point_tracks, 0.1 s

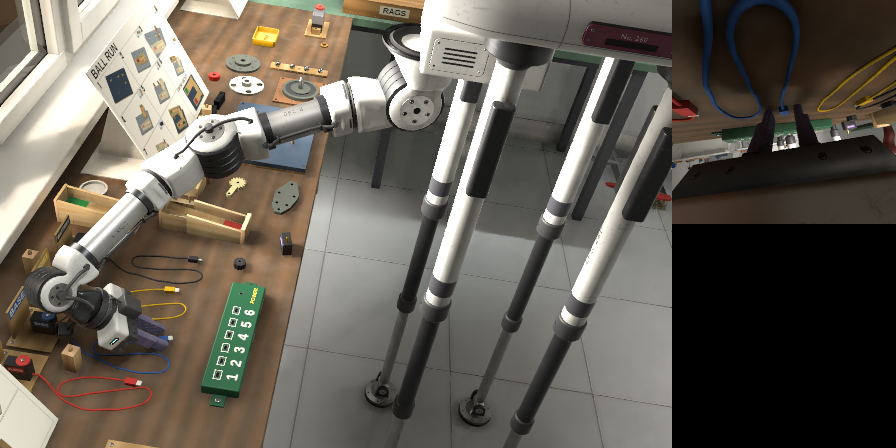R -318 202 1277, 58 44 68, -32 -65 69, 27. Base. Camera 1764, 12 -75 -65
0: (103.1, 312.1, 1.195)
1: (159.2, 345.9, 1.261)
2: (155.2, 325.9, 1.294)
base: (0.000, 0.000, 0.000)

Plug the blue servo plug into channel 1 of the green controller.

0: (103.6, 312.3, 1.196)
1: (158.1, 340.4, 1.271)
2: (156.4, 331.9, 1.285)
